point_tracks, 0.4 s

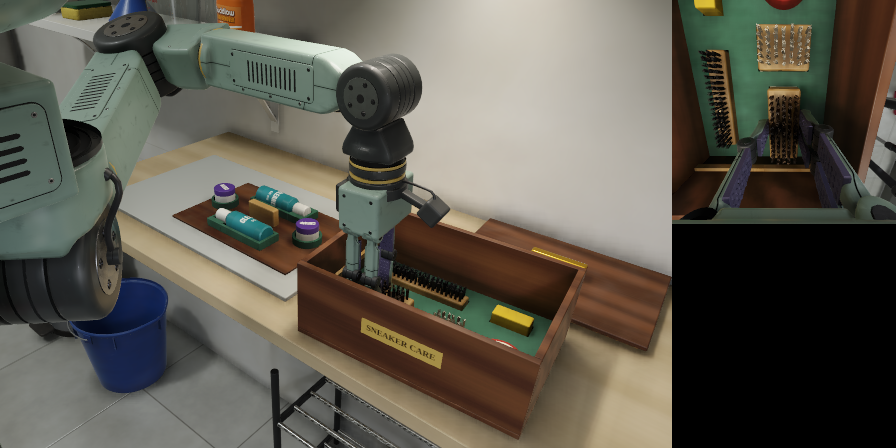R 48 79 671, 1 88 47, -56 40 -73, 37. Base. Camera 462, 3 -87 -49
0: (375.6, 199.7, 0.615)
1: (384.6, 275.5, 0.692)
2: (361.4, 297.4, 0.651)
base: (0.000, 0.000, 0.000)

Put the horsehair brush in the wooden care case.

0: (374.2, 204.7, 0.620)
1: (376.0, 286.2, 0.684)
2: (367.9, 293.9, 0.669)
